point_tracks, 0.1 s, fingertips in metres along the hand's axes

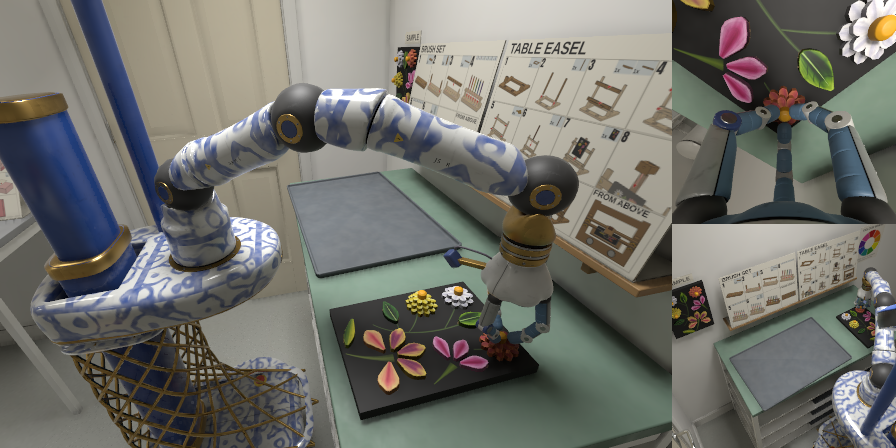R 266 173 513, 6 87 48, 88 -27 38, 15, tips 0 -14 145, 14 8 145, -14 9 145. Base. Camera 470, -6 -87 -49
0: (516.7, 270.8, 0.455)
1: (493.1, 335.1, 0.506)
2: (508.0, 326.3, 0.520)
3 thumb: (0.000, -0.014, 0.145)
4 index: (0.014, 0.008, 0.145)
5 middle: (-0.014, 0.009, 0.145)
base: (0.000, 0.000, 0.000)

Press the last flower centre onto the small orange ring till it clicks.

0: (516.5, 271.8, 0.456)
1: (492.0, 336.5, 0.506)
2: (508.8, 326.5, 0.521)
3 thumb: (0.000, -0.017, 0.146)
4 index: (0.015, 0.009, 0.146)
5 middle: (-0.016, 0.010, 0.146)
